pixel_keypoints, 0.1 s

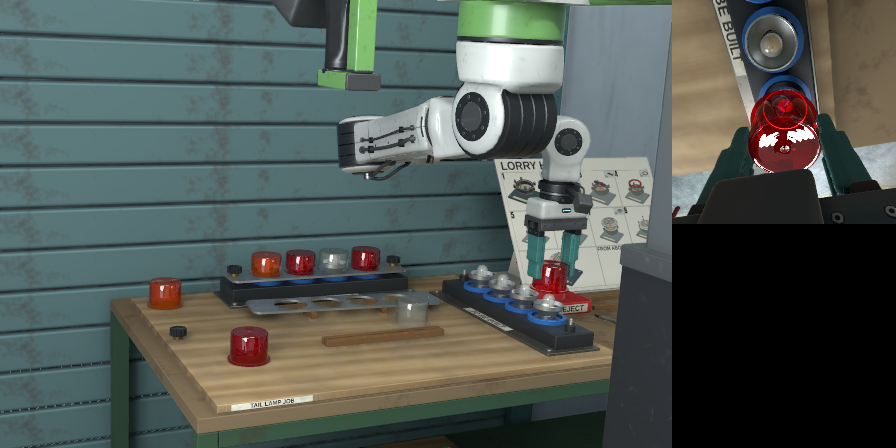R 369 78 1616, -5 98 20, 91 -4 41, 57. Base. Camera 511, 5 -98 -20

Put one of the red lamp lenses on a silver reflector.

R719465500696569501730565499 B500500500
